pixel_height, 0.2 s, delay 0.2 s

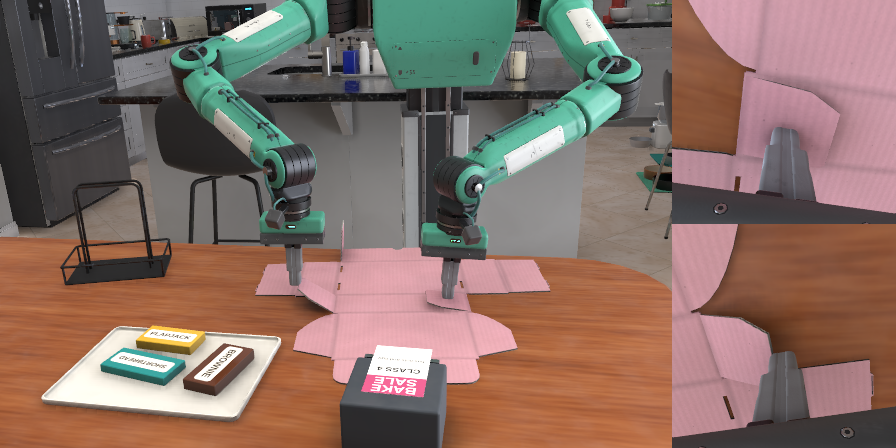R -97 490 1102, -2 100 -1, -100 -2 6, 0. L 178 522 1086, -9 100 1, -99 -9 7, 0. Base. Camera 542, -2 33 94, 100 5 0

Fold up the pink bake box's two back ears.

R314263078500499498500 L446293014500500501500 B500500500
